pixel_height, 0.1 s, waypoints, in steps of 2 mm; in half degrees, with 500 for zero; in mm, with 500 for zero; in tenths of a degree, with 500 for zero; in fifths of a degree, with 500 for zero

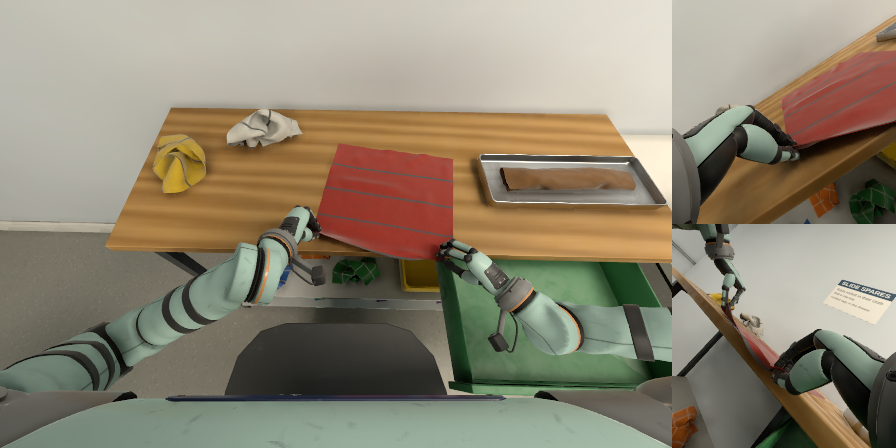R 217 502 190, -51 69 51, -40 -72 57, 1, tips 14 36 101, 17 49 103, 3 51 104. L -43 480 242, 32 92 24, -3 26 -97, 0, tips 13 -31 106, 18 -42 106, 4 -37 105. Base. Head 0 55. Camera 1355, 0 88 47, 100 0 0

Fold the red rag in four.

R442257428499500500499t501509496i500491497m500496499 L314229438500500501500t503472488i497517492m500507497 B501500500 E500498
